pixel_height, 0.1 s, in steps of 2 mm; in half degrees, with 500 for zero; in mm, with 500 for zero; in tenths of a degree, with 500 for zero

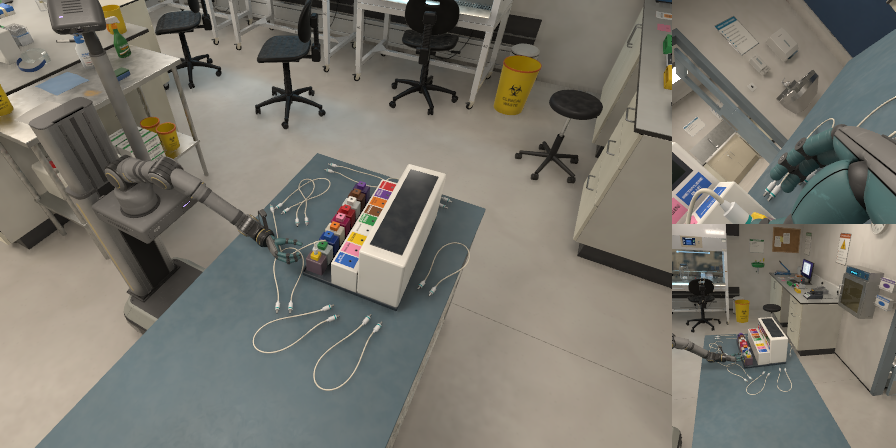R -131 1007 846, 100 -1 -6, -6 5 -100, 33, tips 13 17 104, 20 62 105, 5 62 105. Base. Camera 1977, -1 72 69, 100 1 0

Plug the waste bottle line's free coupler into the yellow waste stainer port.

R291242497500500515507t500496500i500503500m500503500 B500500500
